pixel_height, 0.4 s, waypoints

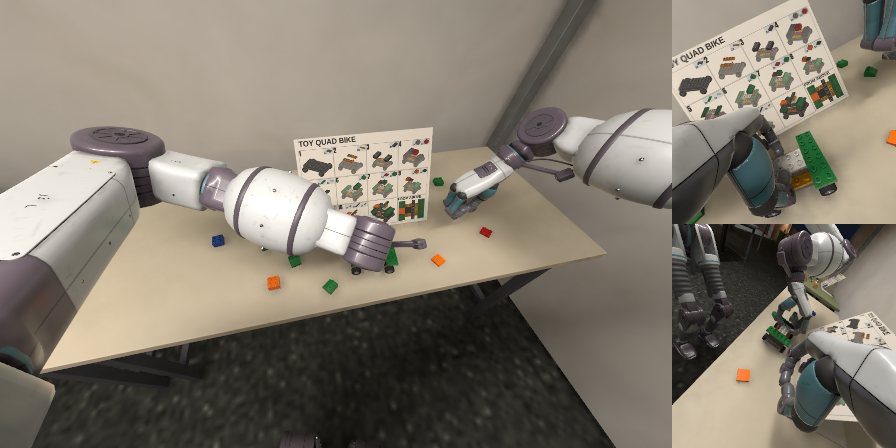R 347 478 428, 0 100 1, -99 0 -16, 0, tips 23 51 131, 32 64 133, 9 55 83. L 100 547 349, 16 99 2, 11 0 -99, 13, tips 24 -34 134, 26 -79 136, 9 -56 79. Base. Head 6 51. Camera 605, 0 77 63, 100 0 0

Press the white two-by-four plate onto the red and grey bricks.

R456213128t500497501i498504502m500501495 L370249061500500500487t501484493i503514493m500500500 B500500500
